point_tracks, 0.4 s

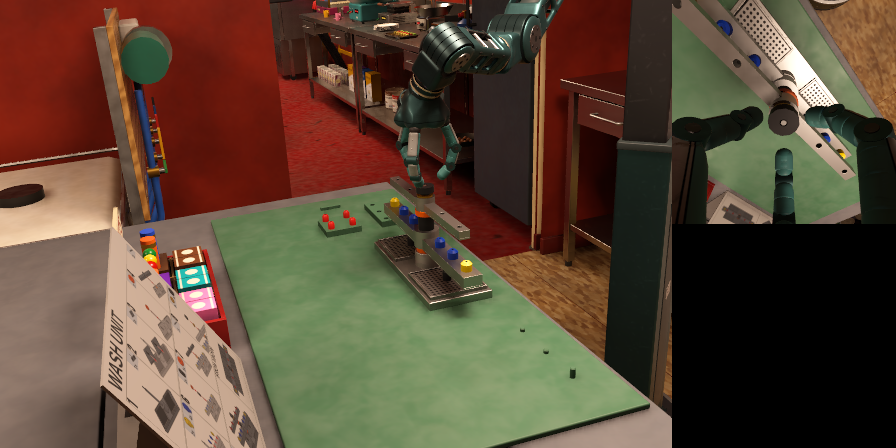R 163 -92 1286, 9 93 37, 56 26 -78, 46, tips 0 -31 152, 27 16 152, -27 16 153. Base. Camera 1487, -9 -93 -37
0: (420.8, 108.3, 1.242)
1: (411.9, 169.1, 1.312)
2: (435.6, 176.3, 1.260)
3: (0.000, -0.031, 0.152)
4: (0.027, 0.016, 0.152)
5: (-0.027, 0.016, 0.153)
base: (0.000, 0.000, 0.000)

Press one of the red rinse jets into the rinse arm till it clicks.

0: (420.8, 106.3, 1.241)
1: (410.9, 167.7, 1.309)
2: (436.3, 174.2, 1.260)
3: (0.000, -0.031, 0.153)
4: (0.027, 0.015, 0.152)
5: (-0.028, 0.016, 0.152)
